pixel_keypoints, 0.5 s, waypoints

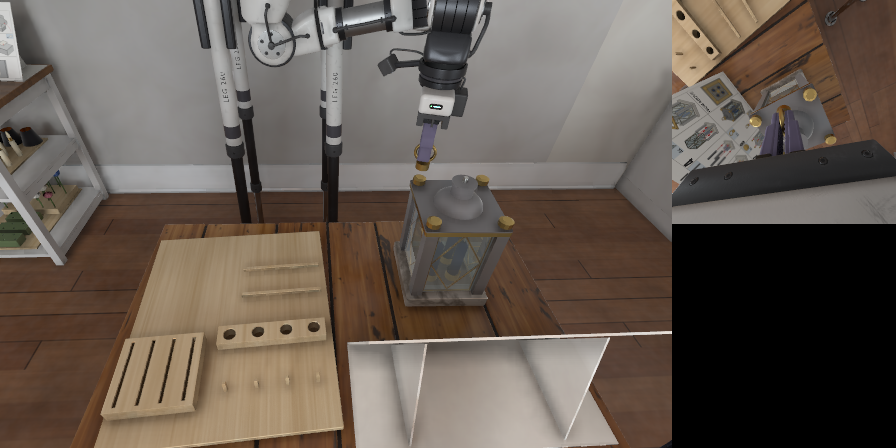R 154 -125 644, -3 75 66, 23 -64 73, 5. Base. Camera 646, 3 -74 -67

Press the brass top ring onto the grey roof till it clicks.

R662263444641379454638369450
